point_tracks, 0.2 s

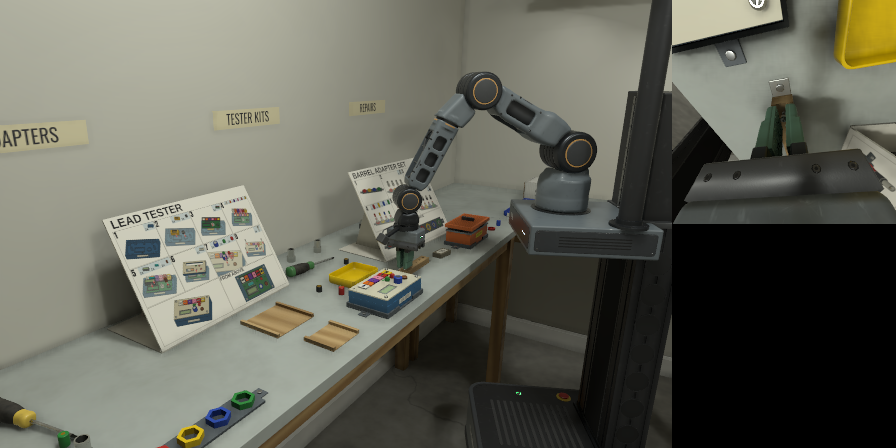R 197 111 1421, 1 96 28, -81 -15 56, 9. Base. Camera 540, -1 -96 -28
0: (405.2, 221.4, 1.388)
1: (408.4, 262.8, 1.413)
2: (399.4, 260.7, 1.429)
base: (0.000, 0.000, 0.000)

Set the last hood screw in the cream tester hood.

0: (405.2, 221.3, 1.388)
1: (407.0, 262.4, 1.415)
2: (400.8, 261.0, 1.426)
